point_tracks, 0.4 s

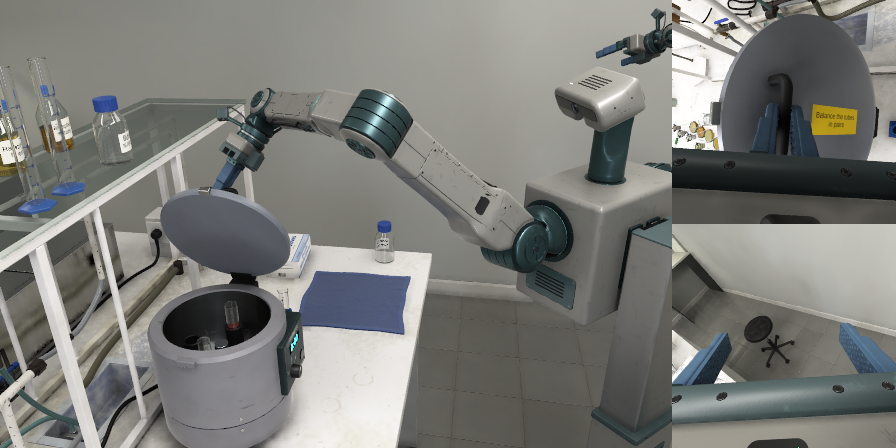R 862 -516 1815, -48 8 87, 88 7 48, 110. L -253 -74 1264, -53 85 -1, 22 14 97, 12. Camera 987, -4 -91 -42
0: (648.6, 43.6, 1.710)
1: (598.2, 52.8, 1.784)
2: (625.3, 61.3, 1.846)
10: (247.7, 142.2, 1.265)
11: (221.1, 190.4, 1.279)
12: (215.2, 187.5, 1.249)

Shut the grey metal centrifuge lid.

0: (648.7, 43.5, 1.709)
1: (598.2, 52.6, 1.783)
2: (625.4, 61.2, 1.845)
10: (228.0, 165.5, 1.214)
11: (206.9, 219.2, 1.219)
12: (202.7, 217.7, 1.199)
